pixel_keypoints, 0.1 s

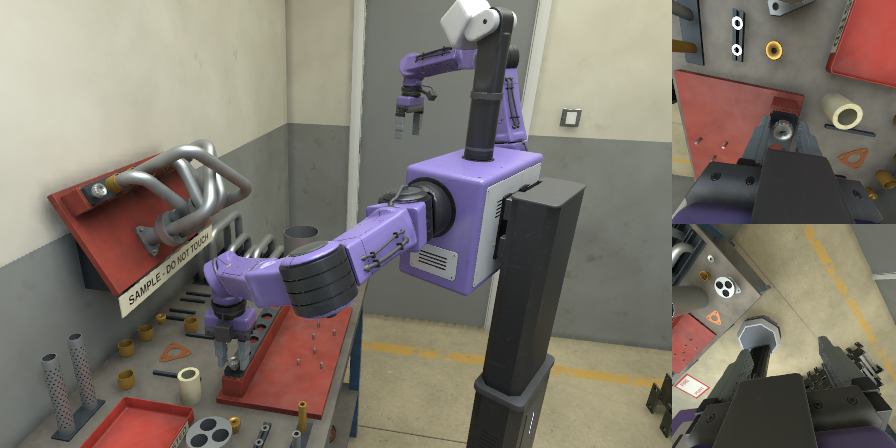R 245 -307 1515, -2 93 36, 66 -26 71, 94. L -220 294 962, -2 93 36, -99 -8 15, 38. Base. Camera 1523, 2 -93 -36

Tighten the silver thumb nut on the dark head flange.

L394630500390700498405703502 B500500500
